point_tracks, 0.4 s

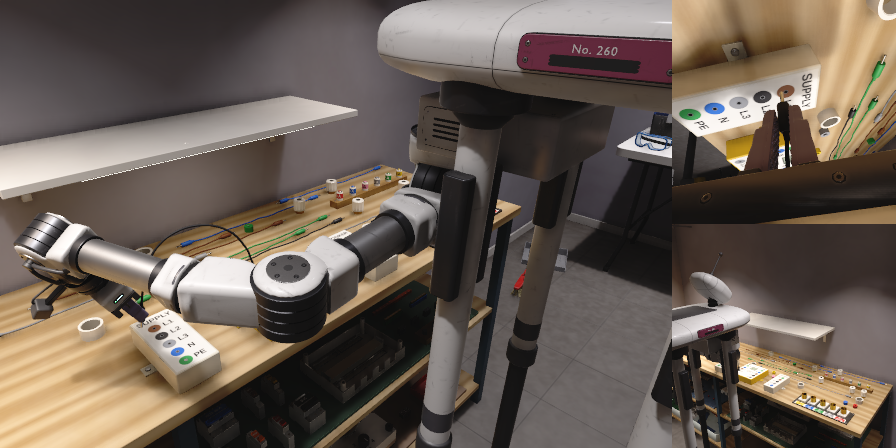R -353 155 841, 23 59 78, -77 -38 51, 12. Base. Camera 611, 0 -90 -43
0: (93.7, 277.0, 0.747)
1: (140.9, 315.0, 0.833)
2: (131.0, 306.6, 0.849)
base: (0.000, 0.000, 0.000)

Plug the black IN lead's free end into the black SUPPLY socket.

0: (104.6, 285.6, 0.754)
1: (155.6, 317.9, 0.841)
2: (148.8, 313.9, 0.851)
